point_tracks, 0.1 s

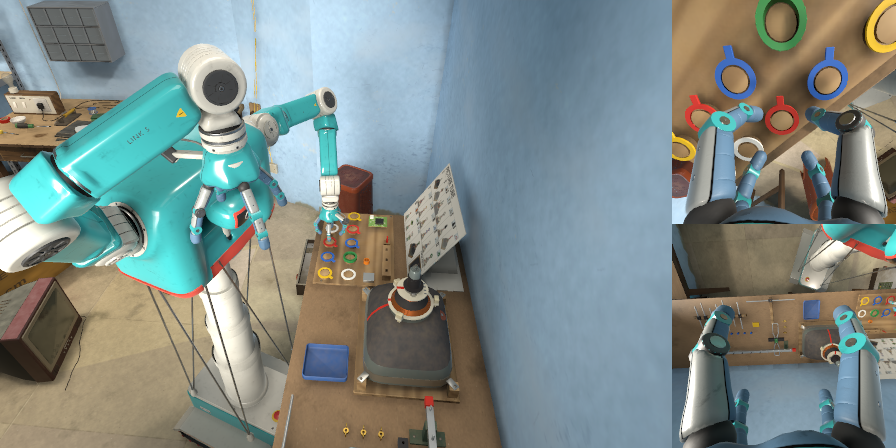R -146 -10 628, 2 77 64, 80 -39 45, 126, tips 0 -73 123, 72 0 123, 0 72 123, -72 0 123. L -21 30 1554, 0 77 64, -9 64 -77, 64, tips 0 39 123, 38 0 123, 0 -38 123, -38 0 123. Base. Camera 1806, -1 -77 -63
0: (225.5, 146.8, 0.552)
1: (194.7, 235.5, 0.595)
2: (280.9, 199.0, 0.661)
3: (0.000, -0.073, 0.123)
4: (0.072, 0.000, 0.123)
5: (0.000, 0.072, 0.123)
6: (-0.072, 0.000, 0.123)
10: (329.1, 205.9, 1.478)
11: (328.3, 238.3, 1.522)
12: (330.5, 224.0, 1.586)
13: (0.000, 0.039, 0.123)
14: (0.038, 0.000, 0.123)
15: (0.000, -0.038, 0.123)
16: (-0.038, 0.000, 0.123)
base: (0.000, 0.000, 0.000)

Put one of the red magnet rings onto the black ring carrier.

0: (225.8, 147.0, 0.551)
1: (194.9, 235.7, 0.594)
2: (281.1, 199.2, 0.661)
10: (328.6, 209.6, 1.494)
11: (326.9, 241.4, 1.539)
12: (330.8, 227.2, 1.602)
14: (0.039, 0.000, 0.123)
16: (-0.039, 0.000, 0.123)
